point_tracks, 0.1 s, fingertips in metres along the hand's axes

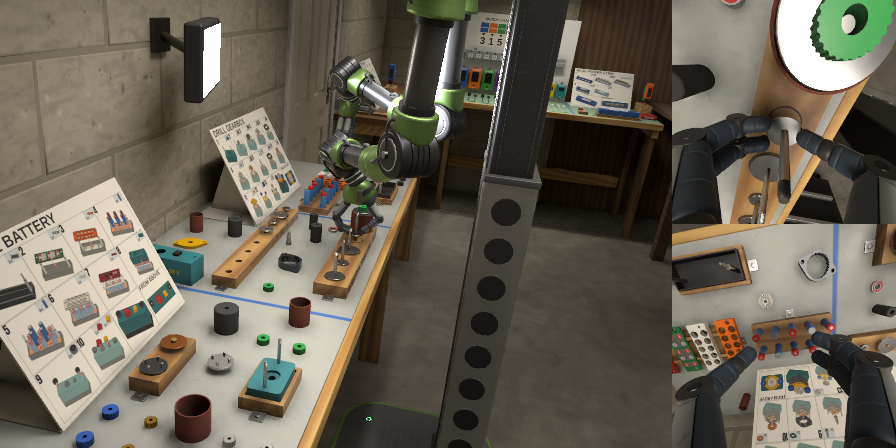R 31 -258 1884, -8 93 36, -29 32 -90, 60, tips 0 -39 145, 12 38 147, -12 38 147. L 53 25 1602, -8 94 34, 100 9 0, 24, tips 0 21 128, 12 -21 130, -12 -21 131. Base. Camera 648, 8 -93 -36
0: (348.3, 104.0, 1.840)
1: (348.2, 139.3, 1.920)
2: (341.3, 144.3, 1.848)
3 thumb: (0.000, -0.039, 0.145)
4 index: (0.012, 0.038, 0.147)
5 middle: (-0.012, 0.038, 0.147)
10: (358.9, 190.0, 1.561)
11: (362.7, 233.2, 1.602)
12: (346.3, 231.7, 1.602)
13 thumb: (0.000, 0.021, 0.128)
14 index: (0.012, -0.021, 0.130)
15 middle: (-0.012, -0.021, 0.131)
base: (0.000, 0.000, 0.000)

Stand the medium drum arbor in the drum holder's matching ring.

0: (348.3, 104.0, 1.840)
1: (348.1, 139.3, 1.920)
2: (341.2, 144.4, 1.848)
3 thumb: (0.000, -0.039, 0.146)
10: (358.8, 193.5, 1.564)
11: (360.0, 236.2, 1.605)
12: (349.0, 235.2, 1.605)
13 thumb: (0.000, 0.011, 0.123)
14 index: (0.012, -0.012, 0.127)
15 middle: (-0.012, -0.012, 0.127)
